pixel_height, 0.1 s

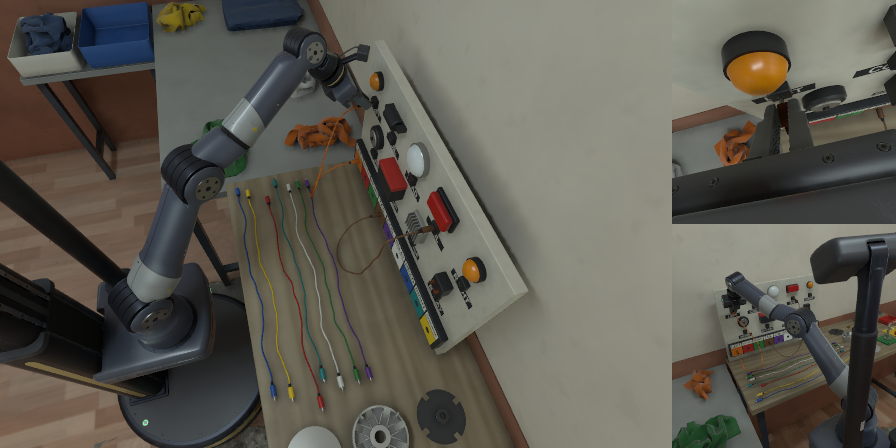R 97 617 728, 63 75 20, 29 2 -96, 12. Base. Camera 925, 4 86 52, 100 -4 0

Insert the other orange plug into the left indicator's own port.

R364101309500500500488 B500500500
